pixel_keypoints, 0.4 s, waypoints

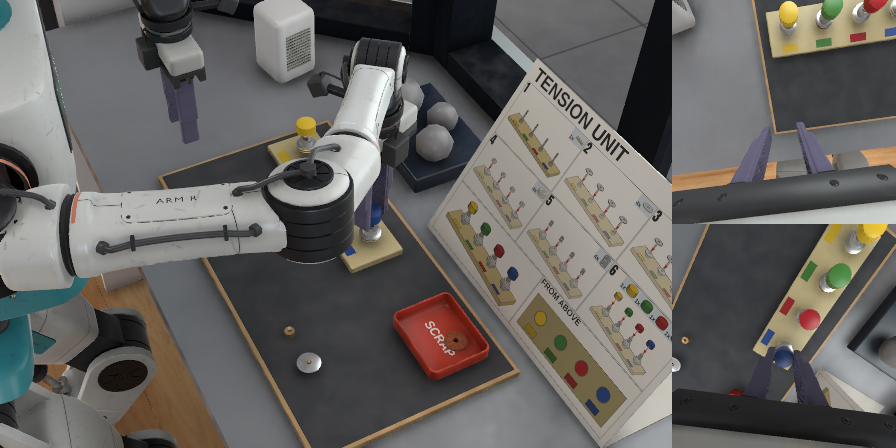R 49 -17 1362, -1 68 74, 63 -57 53, 29. L -224 -148 1419, 0 68 73, 46 65 -60, 42. Base. Camera 1066, 1 -68 -73

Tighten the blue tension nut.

R537387500505482508563479492 L338251501355368500340331501 B500500500
